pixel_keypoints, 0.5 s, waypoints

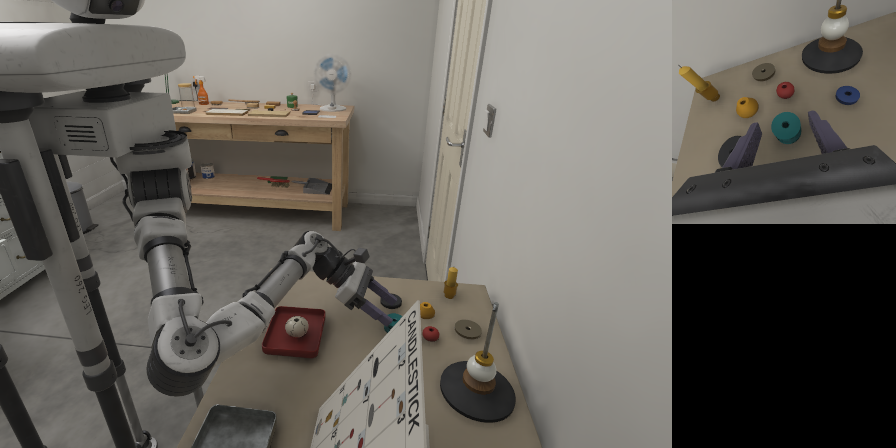R 118 193 885, 79 61 6, -27 42 -87, 66. Base. Camera 617, 0 -90 -44

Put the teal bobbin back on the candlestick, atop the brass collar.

R515599514559629513554664514 B500500500
